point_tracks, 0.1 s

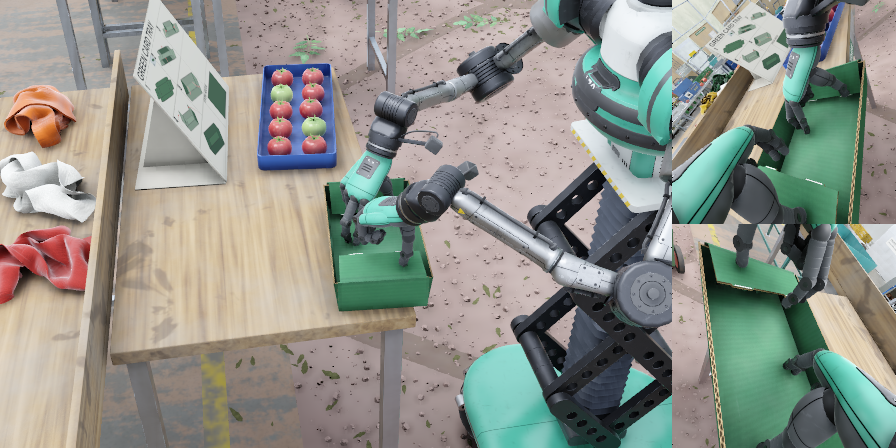R 70 -6 1600, 8 73 68, -65 56 -51, 96, tips 16 -6 124, 24 105 124, 5 107 126, -10 40 66, -21 39 60. L 86 40 1442, -4 76 65, 73 47 -50, 66, tips 14 -6 124, 24 -87 125, 7 -87 125, -10 -40 66, -21 -39 60. Base. Camera 1003, -2 -79 -61
0: (367.6, 172.4, 1.518)
1: (389.8, 203.7, 1.630)
2: (351.8, 237.2, 1.571)
3: (0.016, -0.006, 0.124)
4: (0.024, 0.105, 0.124)
5: (0.005, 0.107, 0.126)
6: (-0.010, 0.040, 0.066)
7: (-0.021, 0.039, 0.060)
10: (390.2, 192.2, 1.364)
11: (403.6, 258.3, 1.421)
12: (365.9, 234.4, 1.464)
13: (0.014, -0.006, 0.124)
14: (0.024, -0.087, 0.125)
15: (0.007, -0.087, 0.125)
16: (-0.010, -0.040, 0.066)
17: (-0.021, -0.039, 0.060)
base: (0.000, 0.000, 0.000)

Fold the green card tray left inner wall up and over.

0: (367.9, 166.7, 1.522)
1: (387.9, 202.7, 1.631)
2: (349.4, 232.4, 1.566)
3: (0.017, -0.007, 0.124)
4: (0.024, 0.106, 0.124)
5: (0.004, 0.107, 0.127)
6: (-0.011, 0.040, 0.066)
7: (-0.021, 0.039, 0.059)
10: (387.8, 205.8, 1.377)
11: (399.5, 267.6, 1.440)
12: (365.0, 249.6, 1.471)
13: (0.018, -0.012, 0.124)
15: (0.006, -0.087, 0.125)
16: (-0.010, -0.040, 0.067)
